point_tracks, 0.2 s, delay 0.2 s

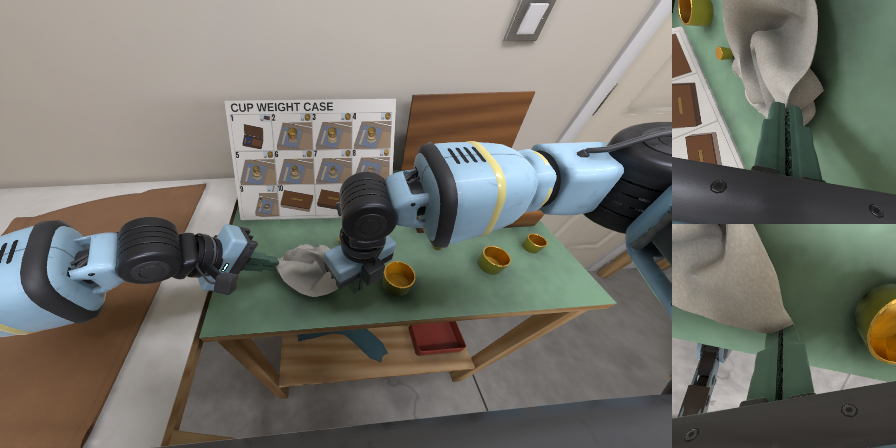R 39 119 471, -1 68 73, 85 -38 36, 2. L -135 81 496, 59 21 78, -58 79 22, 2. Base. Camera 484, 0 -69 -73
0: (360.1, 246.4, 0.383)
1: (350.5, 286.4, 0.467)
2: (359.6, 281.2, 0.474)
10: (212.3, 256.0, 0.402)
11: (266.9, 266.1, 0.498)
12: (272.3, 258.2, 0.494)
base: (0.000, 0.000, 0.000)

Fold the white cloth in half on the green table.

0: (365.4, 227.6, 0.356)
1: (356.6, 275.3, 0.437)
2: (361.8, 267.4, 0.449)
10: (202.1, 234.9, 0.355)
11: (256.8, 255.4, 0.457)
12: (262.3, 246.3, 0.457)
